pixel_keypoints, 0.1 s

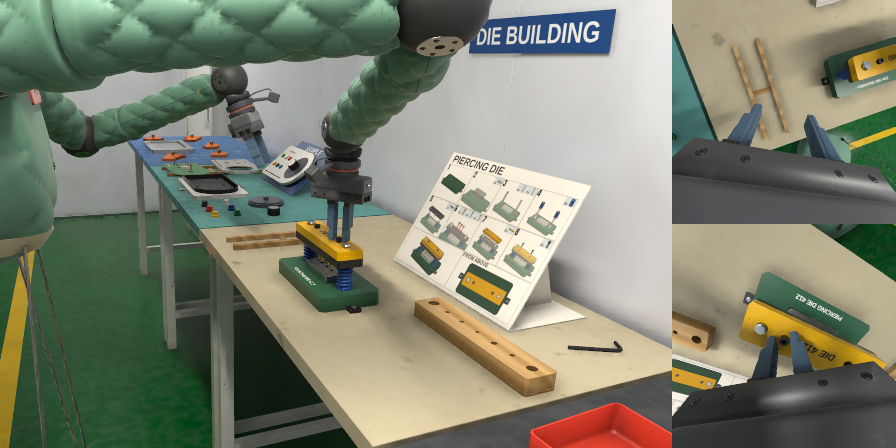R 7 21 1168, -4 96 26, -89 -16 43, 18. L -180 -157 1451, 36 91 20, -10 25 -96, 60. Base. Camera 1315, 4 -96 -26

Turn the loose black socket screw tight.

R504426500507515505497513495 L408336500 B500500500
